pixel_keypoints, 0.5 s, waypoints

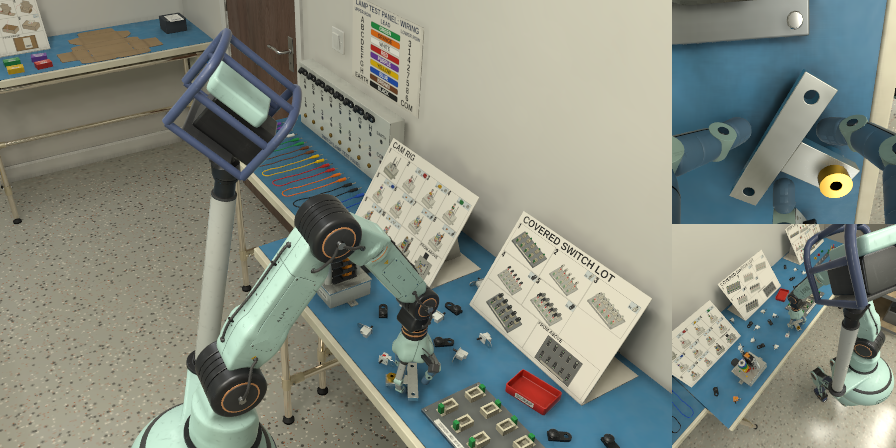R 178 373 1710, -1 83 56, -100 -4 5, 55, tips 0 -35 146, 31 18 146, -31 18 146. Base. Camera 1284, -1 -83 -55

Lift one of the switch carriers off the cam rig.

R576666494590723494556720495t500500501i501500501m500501501 B500500500
